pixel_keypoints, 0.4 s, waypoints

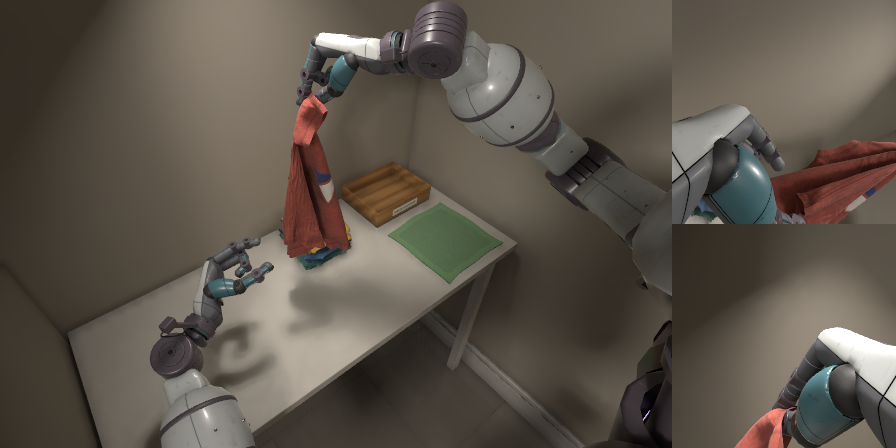R -53 -228 759, -56 59 58, -60 -77 21, 0, tips 14 51 152, 27 61 154, 9 56 79. L -166 68 881, 87 -48 12, 43 60 -67, 38, tips 21 -18 153, 21 -98 155, 8 -54 93. Base. Camera 1701, -2 -73 -68

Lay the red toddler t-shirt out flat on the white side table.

R508231499475320498466305500t511523491i503476488m500500500 L402560508457532505447505510t500500500i500499500m500500500 B500500500
